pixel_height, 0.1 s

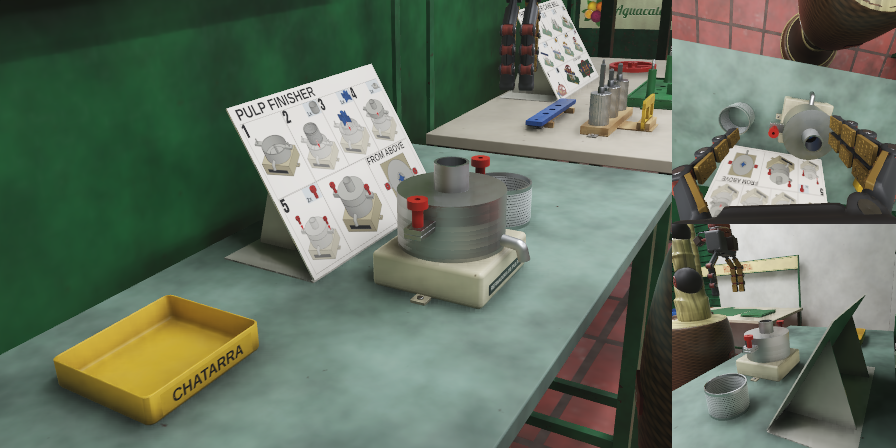R 266 216 1079, 0 100 0, -37 0 -93, 132. Base. Camera 510, -2 37 93, 100 5 0

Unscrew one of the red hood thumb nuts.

R517085285500540500460 B500500500
